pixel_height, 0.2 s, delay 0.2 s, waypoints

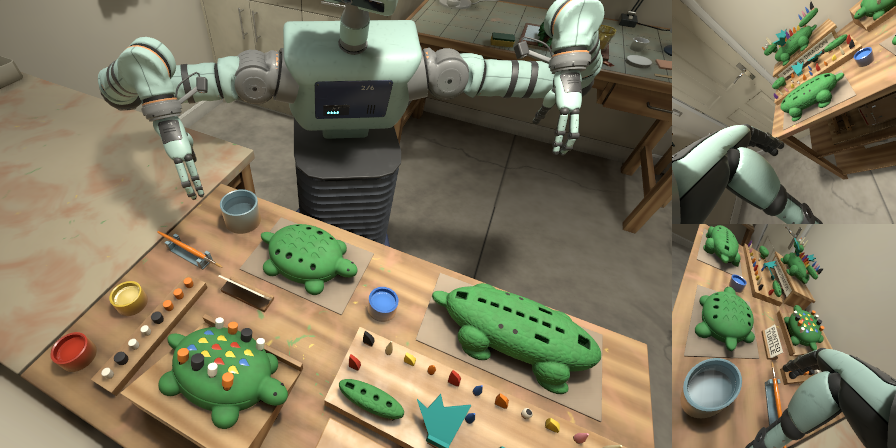R -268 483 557, 6 99 10, 29 8 -95, 81, tips 13 -10 103, 20 89 104, 5 90 105. L 425 425 626, 0 100 0, -7 0 100, 81, tips 13 10 103, 18 -89 104, 3 -90 105. Base. Camera 632, 1 74 67, 100 -2 0

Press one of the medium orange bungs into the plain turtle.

R203183142504485496500t500500500i500500500m500500500 L547133207500500500500 B500500500
